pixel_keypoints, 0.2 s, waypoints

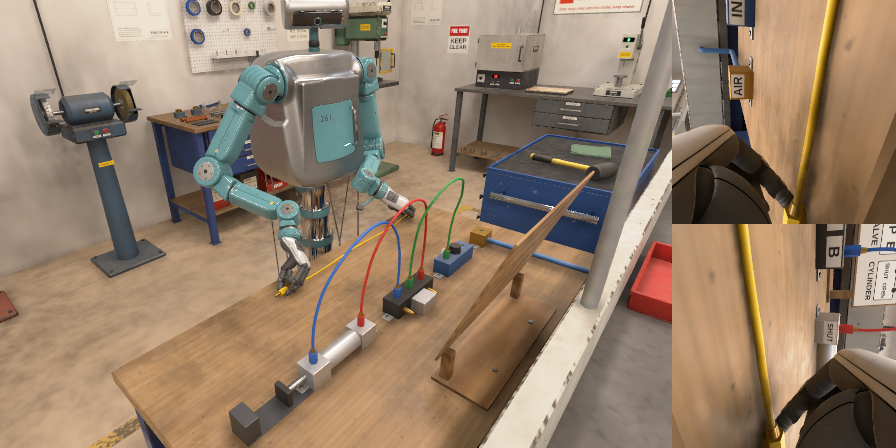R -138 176 1112, -44 88 -19, 76 24 -61, 5, tips 14 33 123, 16 62 124, 6 43 72. L 266 -35 1529, 49 41 77, -76 -23 61, 10, tips 13 -29 124, 16 -64 125, 6 -43 74. Base. Camera 653, -2 -90 -44

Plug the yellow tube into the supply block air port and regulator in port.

R468538501444593504453599499t502494501i499505501m500500503 L557464501565483503574487498t503502501i500498500m500500500 B500500500
